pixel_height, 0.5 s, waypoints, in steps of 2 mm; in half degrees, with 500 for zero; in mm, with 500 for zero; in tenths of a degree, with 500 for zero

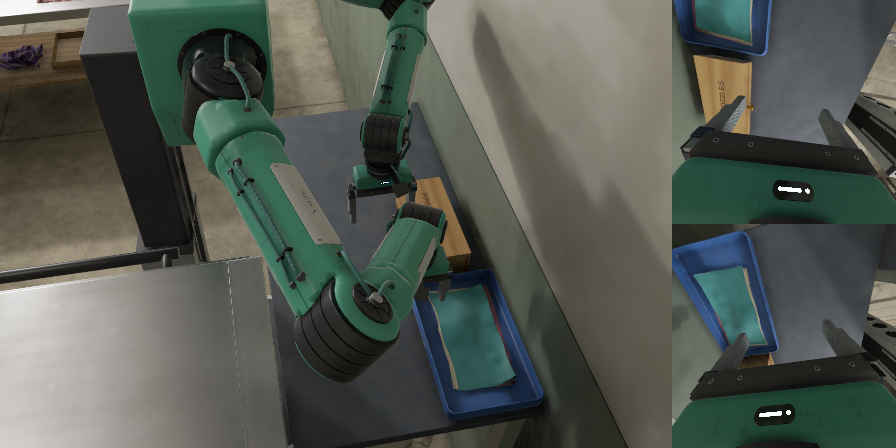R 138 1050 733, 1 100 0, -99 1 -17, 109. L 91 1051 951, 2 100 -6, -99 1 -17, 109. Base. Camera 2126, 0 75 66, 100 0 0

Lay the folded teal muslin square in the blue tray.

done
